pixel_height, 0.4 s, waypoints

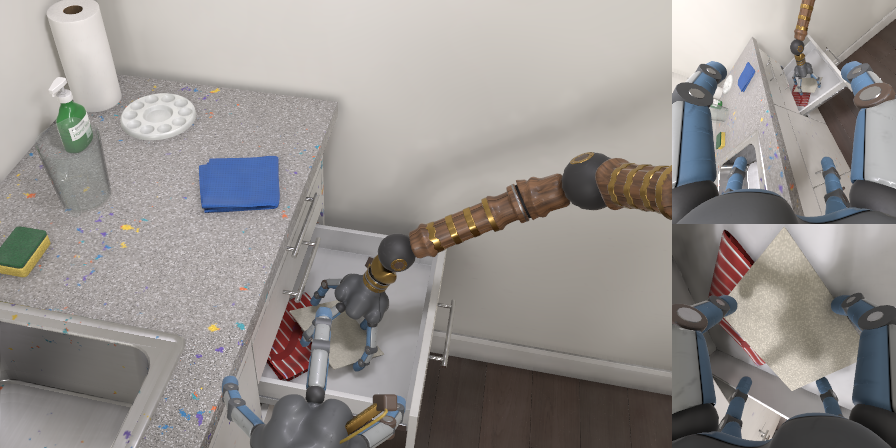R -9 1361 1047, -46 89 -6, 52 22 -83, 170, tips 0 -95 179, 95 1 179, 0 95 179, -95 0 179. L -36 819 525, 1 50 86, 99 10 -8, 195, tips 0 110 179, 110 0 179, 0 -110 179, -110 0 179. Camera 1418, -1 69 72, 100 1 0

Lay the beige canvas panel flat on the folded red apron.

R337331056500500500499t500500500i499499501m500500500r500500500 L313395599500500500500
